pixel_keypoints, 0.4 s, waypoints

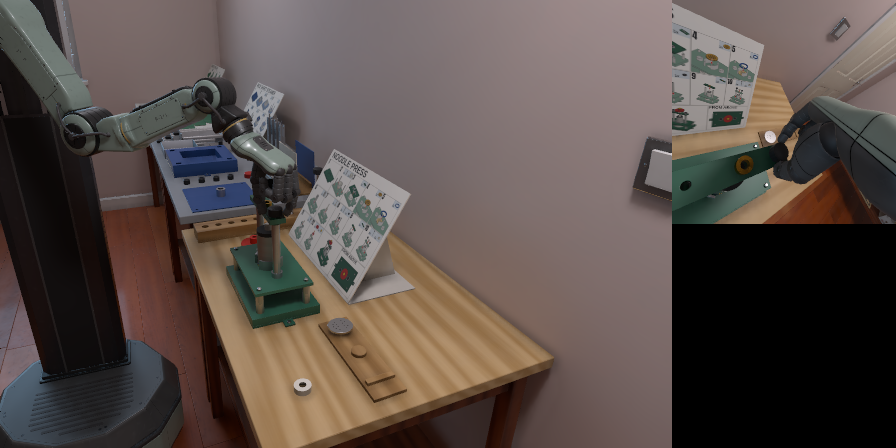R -132 -36 1025, -2 93 36, 93 16 -34, 19, tips 13 30 149, 27 82 150, 8 54 83, -14 51 74. Base. Camera 1397, 3 -91 -40

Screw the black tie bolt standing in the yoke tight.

R436393499435473496442475503t492517499i509483498m500500500r500500499 B500500500
